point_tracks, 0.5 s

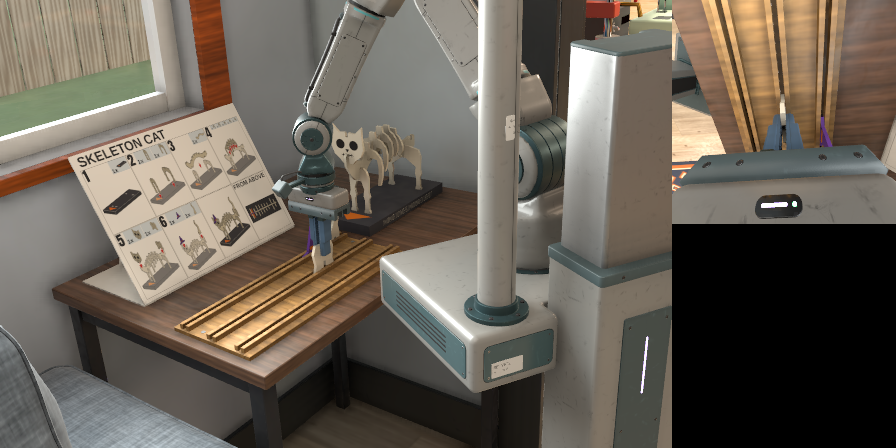R -26 45 1476, 7 92 38, -79 -18 59, 5. Base. Camera 1430, -7 -92 -39
0: (316.3, 187.0, 1.431)
1: (326.3, 248.2, 1.469)
2: (315.8, 245.4, 1.484)
base: (0.000, 0.000, 0.000)

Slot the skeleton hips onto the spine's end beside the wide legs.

0: (314.1, 163.9, 1.414)
1: (323.2, 226.2, 1.453)
2: (314.9, 224.2, 1.464)
